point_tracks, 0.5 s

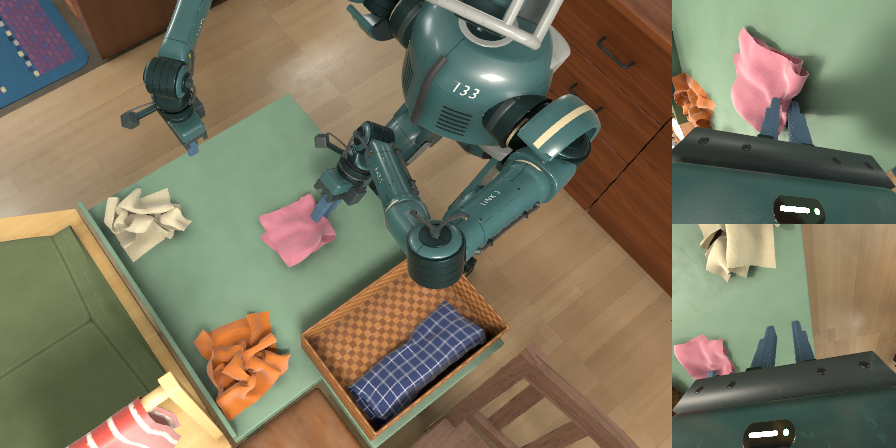R -290 -157 1273, -4 41 91, -60 -74 31, 22. L -31 -20 1322, -49 64 59, 63 -21 75, 13. Base. Camera 1212, 4 -42 -91
0: (175.9, 107.7, 1.164)
1: (192.9, 150.5, 1.266)
2: (181.4, 135.4, 1.279)
10: (349.4, 172.5, 1.252)
11: (324.8, 211.5, 1.335)
12: (314.4, 214.7, 1.310)
base: (0.000, 0.000, 0.000)

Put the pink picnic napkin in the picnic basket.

0: (175.8, 107.8, 1.164)
1: (192.9, 150.6, 1.266)
2: (181.4, 135.4, 1.280)
10: (350.6, 170.7, 1.248)
11: (326.7, 209.6, 1.333)
12: (315.2, 213.1, 1.306)
